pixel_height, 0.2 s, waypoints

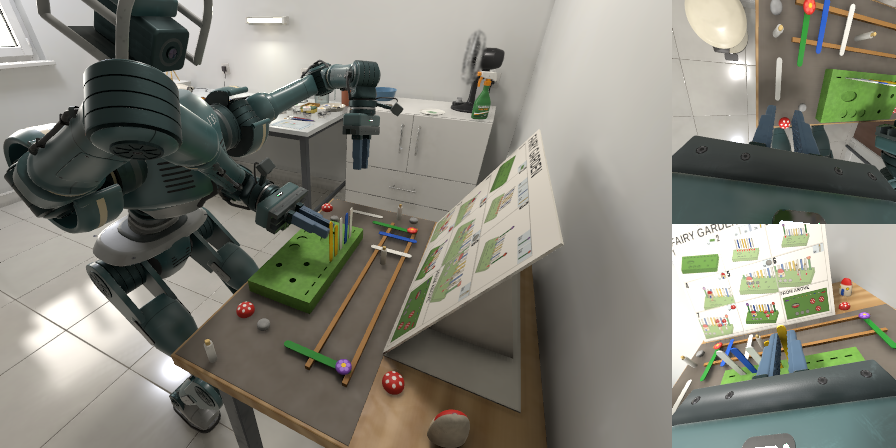R -19 326 495, 87 26 -41, -43 1 -90, 11. L 64 301 757, -1 96 -27, -54 -24 -81, 24. Base. Camera 432, 0 54 84, 100 0 0

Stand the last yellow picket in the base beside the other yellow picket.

R324229103500500500489 L360163131
